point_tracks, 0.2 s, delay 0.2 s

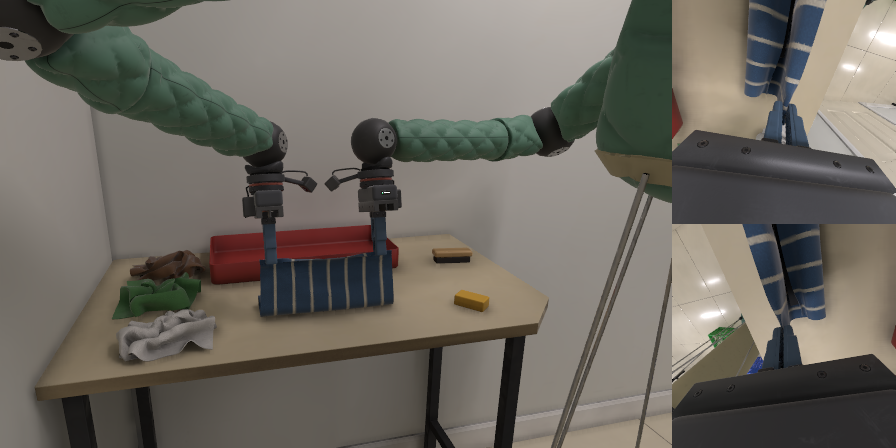R 85 48 912, 6 100 3, -21 -1 98, 3. L -120 62 869, 6 100 2, 21 1 -98, 7. Base. Camera 417, 0 -96 -28
0: (375.3, 186.1, 0.909)
1: (380.5, 248.3, 0.901)
2: (377.0, 247.6, 0.923)
10: (265.6, 191.4, 0.866)
11: (270.4, 256.9, 0.856)
12: (269.3, 255.7, 0.882)
base: (0.000, 0.000, 0.000)

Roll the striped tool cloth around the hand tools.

0: (370.5, 187.8, 0.943)
1: (376.8, 247.4, 0.927)
2: (373.8, 247.6, 0.947)
10: (264.5, 192.9, 0.900)
11: (269.4, 255.5, 0.881)
12: (268.5, 255.5, 0.907)
